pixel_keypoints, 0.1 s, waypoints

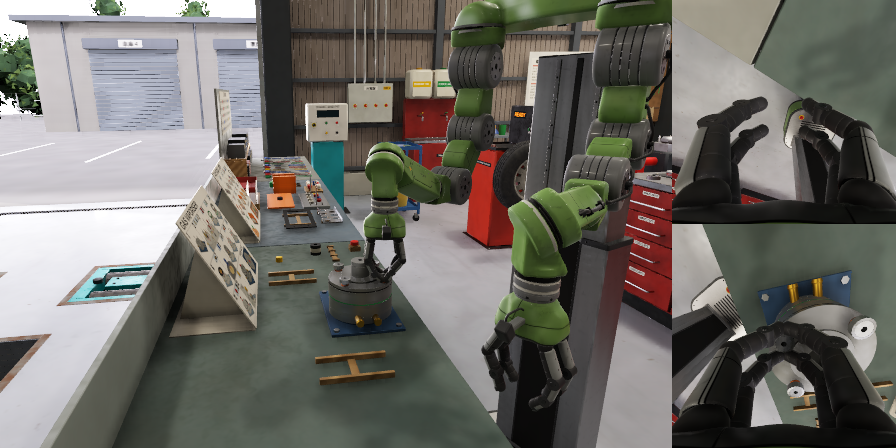R 109 115 1040, 1 96 28, -100 1 2, 0, tips 19 -5 146, 18 5 146, -18 5 146, -18 -5 146. L 278 241 670, 2 96 28, -65 -20 74, 37, tips 19 27 146, 18 -26 147, -18 -26 147, -18 27 146. Base. Camera 519, -1 -96 -28

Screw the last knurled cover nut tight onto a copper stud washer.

R547498500551573500542573501t500513494i500481490m500480490r500520490 L694631499666726502705755497t500500500i500499500m500501500r500500500 B499501500
